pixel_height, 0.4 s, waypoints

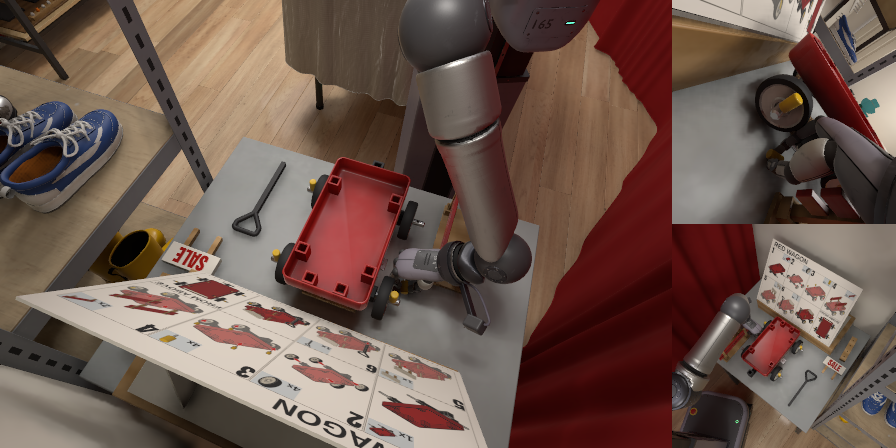R 118 639 257, -3 100 4, -94 -4 35, 2, tips 13 29 104, 13 50 105, 6 37 54, -9 34 49. Base. Camera 653, 0 86 51, 100 0 0

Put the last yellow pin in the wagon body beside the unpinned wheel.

R407280041500500500498t500508498i501493498m500500499r500501498 B500500500
